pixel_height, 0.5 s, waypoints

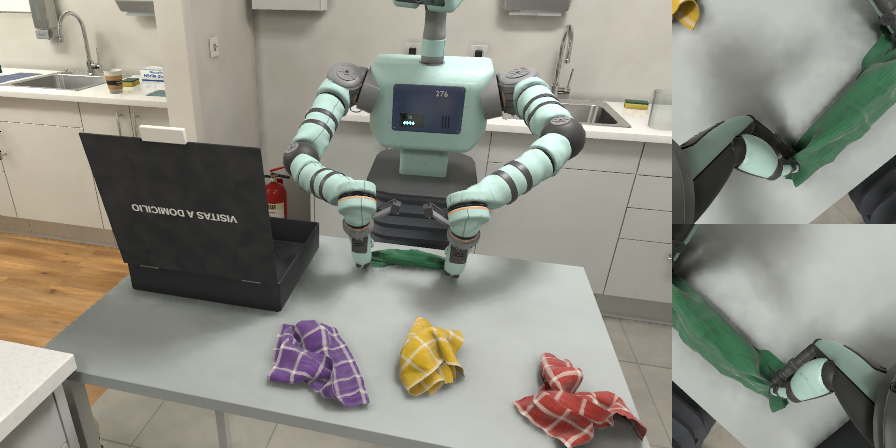R 78 576 1044, 17 55 82, -11 84 -54, 0, tips 12 32 105, 18 41 105, 4 41 106. L 266 576 1006, 17 55 82, 11 -84 53, 0, tips 13 -30 105, 19 -41 105, 4 -39 105. Base. Camera 598, 0 43 90, 100 -1 0

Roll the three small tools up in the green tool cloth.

R366255022500500500501t503520492i499487494m501494497 L451264022502500499500t502480491i497512494m500505497 B500500500
